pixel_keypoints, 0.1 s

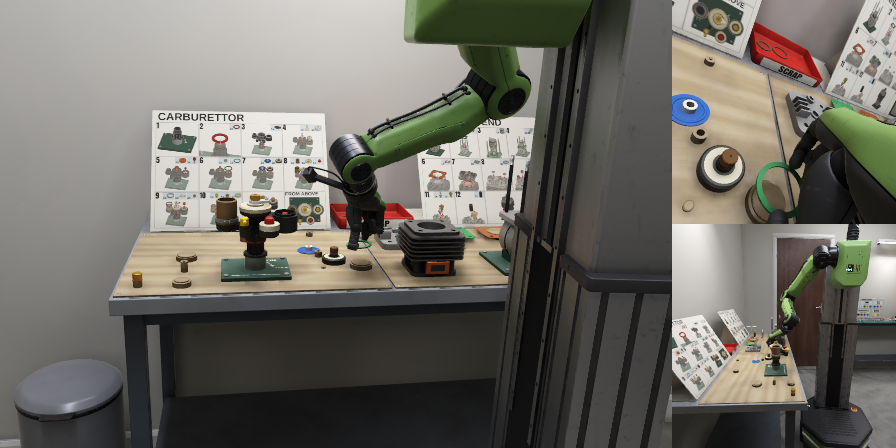R 49 45 1209, -2 96 28, 36 -26 90, 28, tips 16 17 107, 16 76 107, 6 44 71, -10 40 63. Base. Camera 414, 4 -96 -27

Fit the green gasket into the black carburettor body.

R518424493518518494520508491t500501500i500499500m500500500r500500500 B500500500
